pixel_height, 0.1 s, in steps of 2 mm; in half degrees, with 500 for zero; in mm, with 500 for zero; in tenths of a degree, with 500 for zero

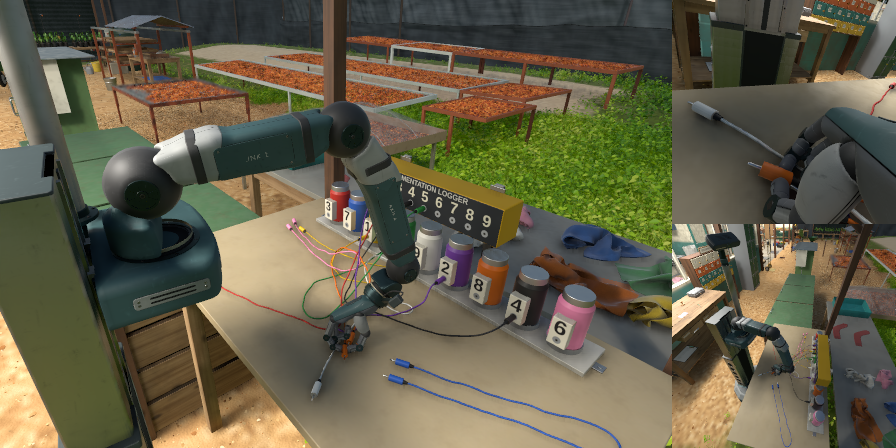R 20 683 688, -9 89 -45, -98 -1 18, 1, tips 17 34 107, 19 56 108, 6 44 63. Base. Camera 1540, 0 46 89, 100 0 0

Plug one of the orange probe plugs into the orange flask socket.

R343352428500500500499t503522486i504479485m500498500 B500500500
